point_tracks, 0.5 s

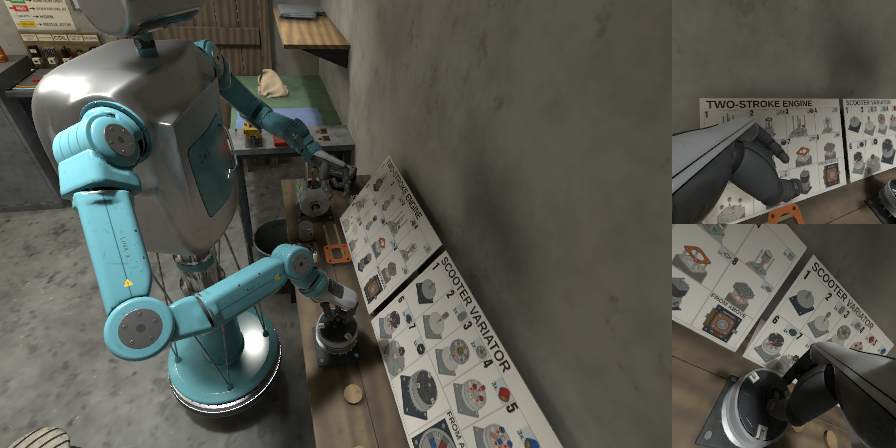R 6 225 828, -6 75 65, 99 12 -5, 9, tips 16 30 124, 15 63 126, 7 45 63. L 3 -88 1016, 10 99 -10, -98 9 -18, 15, tips 15 -26 124, 15 -69 125, 6 -44 74. Base. Camera 836, 6 -75 -66
0: (341.0, 284.9, 0.749)
1: (331.6, 316.2, 0.828)
2: (343.5, 317.7, 0.827)
3: (0.016, 0.030, 0.124)
4: (0.015, 0.063, 0.126)
5: (0.007, 0.045, 0.063)
10: (332.0, 153.4, 1.028)
11: (330.3, 193.5, 1.013)
12: (342.1, 192.7, 1.019)
13: (0.015, -0.026, 0.124)
14: (0.015, -0.069, 0.125)
15: (0.006, -0.044, 0.074)
base: (0.000, 0.000, 0.000)

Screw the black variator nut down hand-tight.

0: (341.2, 284.6, 0.746)
1: (332.7, 320.2, 0.817)
2: (342.3, 312.8, 0.834)
3: (0.016, 0.028, 0.124)
4: (0.015, 0.066, 0.125)
5: (0.007, 0.043, 0.067)
10: (332.1, 153.4, 1.028)
11: (330.4, 193.5, 1.013)
12: (342.2, 192.7, 1.020)
14: (0.015, -0.068, 0.125)
15: (0.006, -0.043, 0.073)
